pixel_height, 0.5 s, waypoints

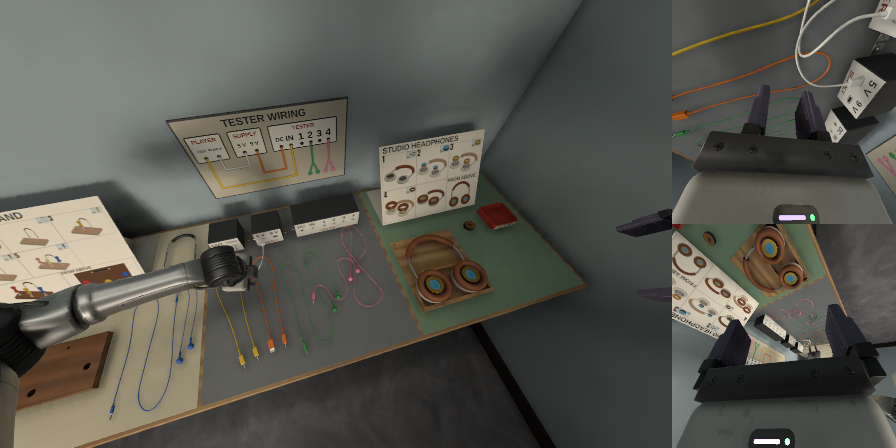R 481 315 156, -16 96 23, -20 20 -96, 94. L -263 636 262, -2 97 25, -4 -25 97, 34. Base. Head 0 54. Camera 736, 0 81 58, 100 0 0

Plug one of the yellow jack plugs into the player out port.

R646259421 L241304095506412476500 B500500500
